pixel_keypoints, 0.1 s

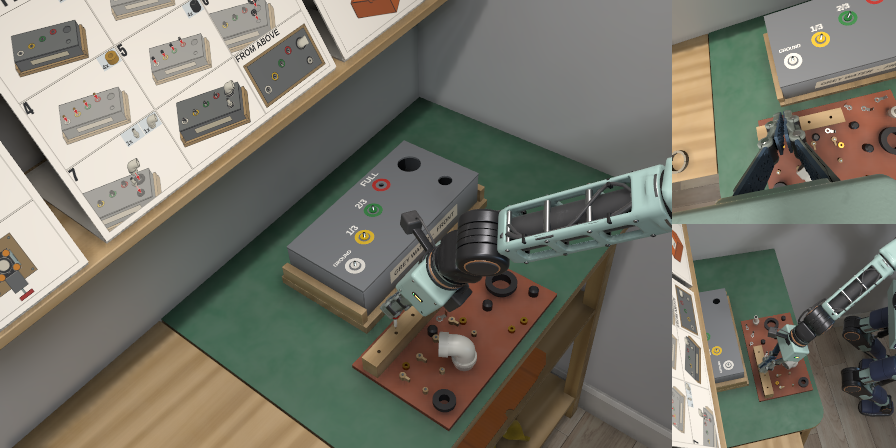R 90 126 1207, -33 37 87, 63 -60 49, 3. Base. Camera 1871, -10 -69 -71

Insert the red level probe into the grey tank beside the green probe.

R588540485551584487558573485
